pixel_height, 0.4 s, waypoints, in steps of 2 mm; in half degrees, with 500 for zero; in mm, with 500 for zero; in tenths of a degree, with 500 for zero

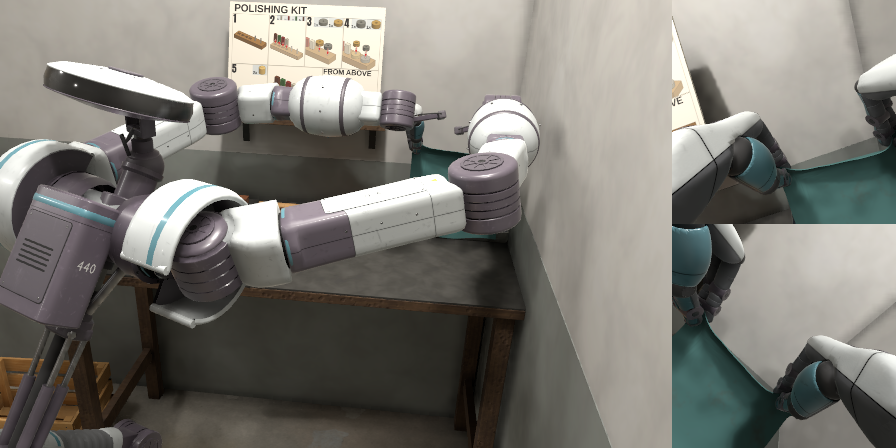R 421 528 1606, 23 89 39, 3 -40 91, 0, tips 20 49 154, 32 62 155, 6 62 155. L 235 527 1634, 27 88 39, -1 40 -91, 0, tips 18 -49 154, 25 -66 155, 6 -62 153. Base. Camera 1582, 1 43 91, 100 -3 0

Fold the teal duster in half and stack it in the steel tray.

R487146528501500500500t504524492i497484493m500493496 L417141528504498499501t506476491i503519492m500505497 B499500500
